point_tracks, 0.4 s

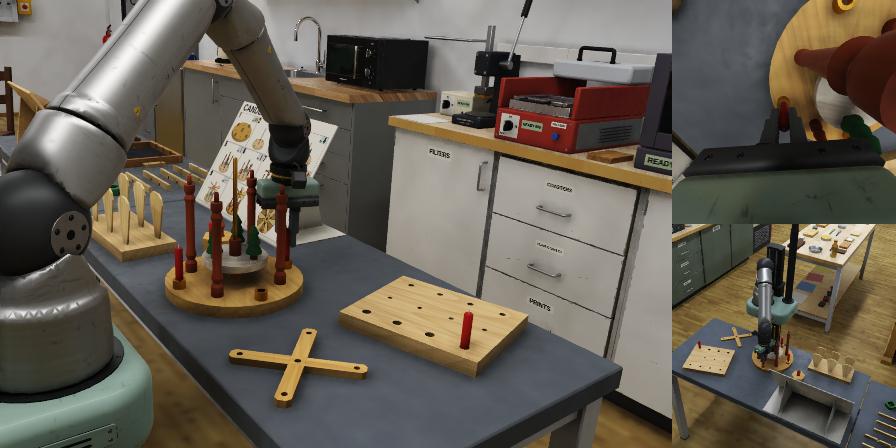R -96 32 1223, -5 95 31, -93 7 -36, 13. Base. Camera 494, 5 -95 -31
0: (287.2, 179.8, 1.186)
1: (293.4, 239.0, 1.229)
2: (277.2, 240.3, 1.217)
base: (0.000, 0.000, 0.000)

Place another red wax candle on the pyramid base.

0: (287.0, 183.1, 1.187)
1: (290.1, 242.4, 1.229)
2: (280.3, 243.3, 1.222)
